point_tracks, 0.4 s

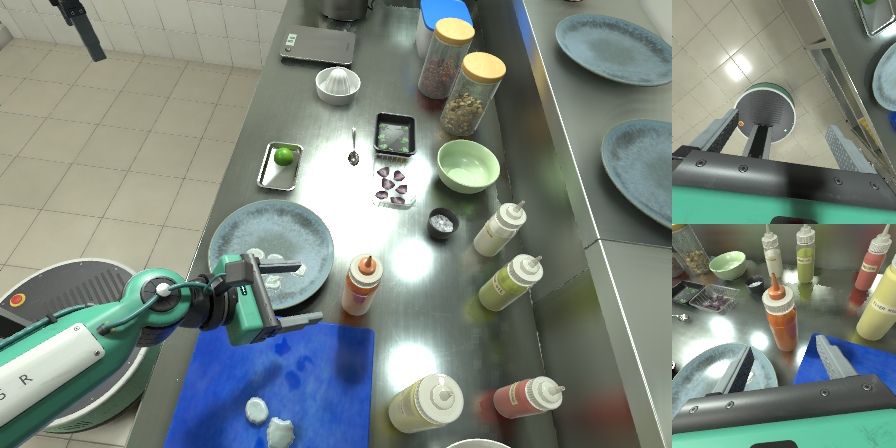R -51 101 546, 75 3 66, 39 78 -49, 79. L -416 -313 601, -7 53 84, 62 68 -38, 110. Camera 672, 7 -53 -84
0: (225.1, 298.7, 0.467)
1: (290.1, 262.9, 0.571)
2: (313.2, 320.5, 0.522)
10: (37.2, -52.4, 0.500)
11: (96.8, 52.8, 0.576)
12: (68.7, 14.4, 0.626)

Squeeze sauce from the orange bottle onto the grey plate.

0: (231.5, 302.4, 0.479)
1: (297.7, 264.1, 0.576)
2: (320.0, 321.8, 0.527)
10: (36.9, -52.6, 0.500)
11: (96.7, 52.7, 0.576)
12: (68.6, 14.3, 0.626)
